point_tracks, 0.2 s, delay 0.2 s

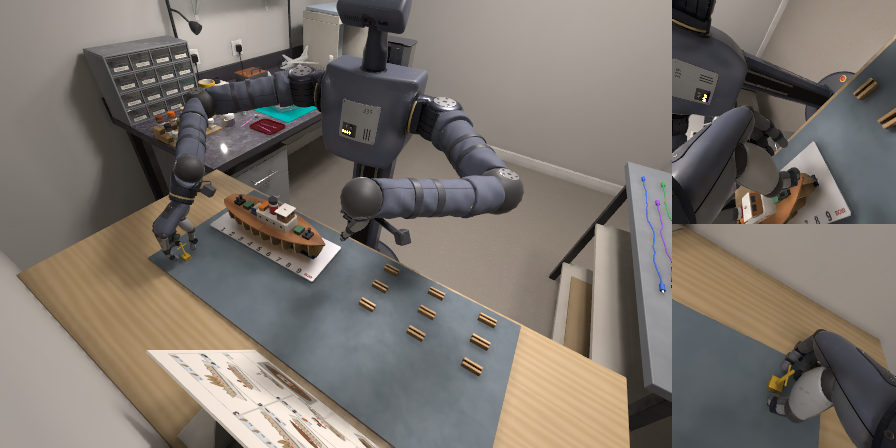R -411 74 824, 8 81 58, -60 51 -62, 21, tips 15 21 124, 15 71 125, 6 43 74, -10 41 65, -22 39 60. L 31 17 740, -39 55 73, -50 54 -68, 18, tips 15 -24 124, 15 -70 126, 7 -43 74, -10 -40 66, -22 -40 60. Base. Camera 671, 6 -74 -67
0: (164.5, 213.7, 0.754)
1: (189.4, 246.3, 0.837)
2: (175.5, 254.9, 0.811)
3: (0.015, 0.021, 0.124)
4: (0.015, 0.071, 0.125)
5: (0.006, 0.043, 0.074)
6: (-0.010, 0.041, 0.065)
7: (-0.022, 0.039, 0.060)
10: (371.8, 199.9, 0.652)
11: (344.2, 234.6, 0.727)
12: (351.6, 225.9, 0.752)
13: (0.015, -0.024, 0.124)
14: (0.015, -0.070, 0.126)
15: (0.007, -0.043, 0.074)
16: (-0.010, -0.040, 0.066)
17: (-0.022, -0.040, 0.060)
base: (0.000, 0.000, 0.000)

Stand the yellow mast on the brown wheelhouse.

0: (166.3, 217.3, 0.763)
1: (191.0, 249.1, 0.846)
2: (176.7, 258.0, 0.819)
4: (0.015, 0.073, 0.125)
7: (-0.021, 0.039, 0.060)
10: (371.8, 199.9, 0.652)
11: (344.2, 234.7, 0.727)
12: (351.7, 225.9, 0.753)
15: (0.006, -0.043, 0.073)
17: (-0.021, -0.040, 0.060)
